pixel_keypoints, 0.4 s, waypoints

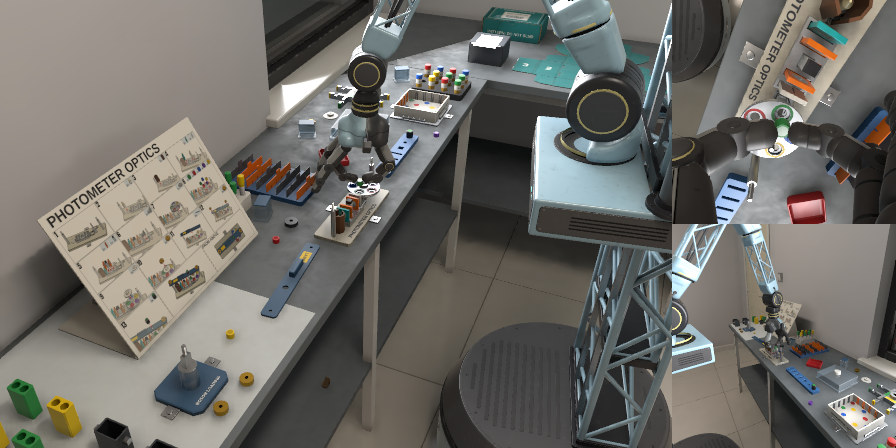R 54 -101 1555, -5 82 57, -100 -4 -3, 8, tips 0 -18 158, 30 100 174, 0 14 160, -30 94 176. Base. Camera 888, -1 -82 -58

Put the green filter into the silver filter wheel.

R526371504526441504518440504t500505498i500500500m500492496r500501500 B500500500
